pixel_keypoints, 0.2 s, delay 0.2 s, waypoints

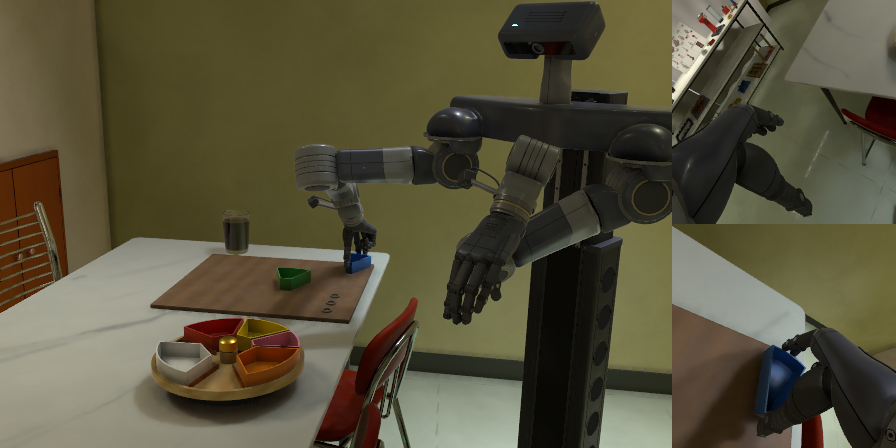R 51 94 1998, -1 97 25, 40 -22 89, 96, tips 15 -9 124, 24 102 125, 7 103 125, -10 40 66, -21 39 59. L 211 120 1097, -1 97 25, 71 -17 69, 96, tips 15 12 123, 21 -106 124, 4 -106 125, -12 -107 122, -28 -104 102. Base. Camera 627, 1 -97 -25

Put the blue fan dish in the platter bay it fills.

R518487500511556505523543495t500510502i499495501m499494500r500500500l500500500 L641502500657603499614630500 B500500500
